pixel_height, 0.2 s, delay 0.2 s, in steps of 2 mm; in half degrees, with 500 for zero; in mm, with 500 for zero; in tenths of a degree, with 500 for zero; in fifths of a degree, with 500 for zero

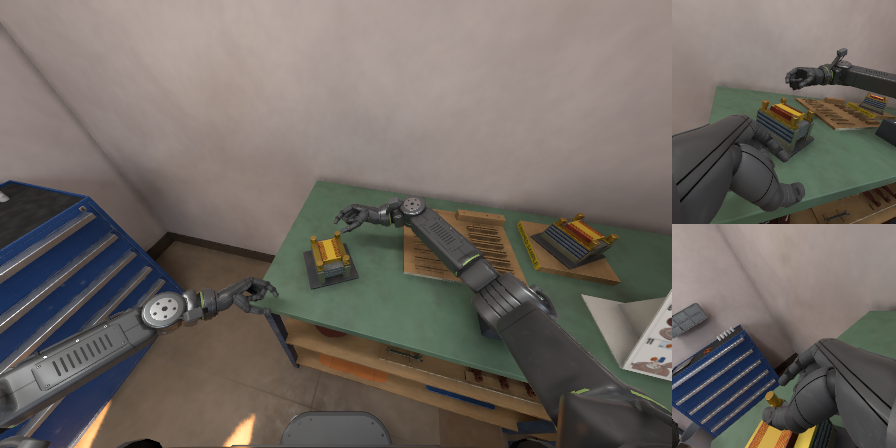R 14 465 443, -81 34 -47, -49 4 87, 16, tips 13 19 105, 13 60 105, 5 36 63, -8 34 56, -18 33 50. L -156 513 238, 81 56 -17, -26 9 -96, 16, tips 13 -19 104, 13 -60 105, 5 -36 63, -8 -34 56, -18 -33 50. Base. Head 0 46. Camera 1464, 0 72 70, 100 0 0

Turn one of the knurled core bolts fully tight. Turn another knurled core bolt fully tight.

R339226490523480476500i500500500m499500500r500500500l500500500 L266301469530515523500t500500500i500500500m500500500r500500500l500500500 B500500500 E501500
